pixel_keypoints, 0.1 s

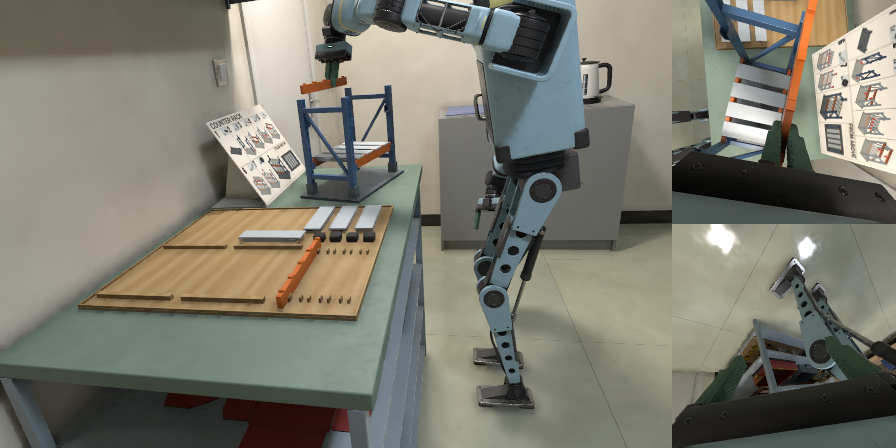R 646 12 1903, -19 97 -13, 59 1 -81, 110. L -17 -455 1447, -9 99 4, -86 -10 50, 9. Base. Camera 1271, -10 -93 -36

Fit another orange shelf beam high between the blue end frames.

R654462500 L497233500491289499497289502 B500500500
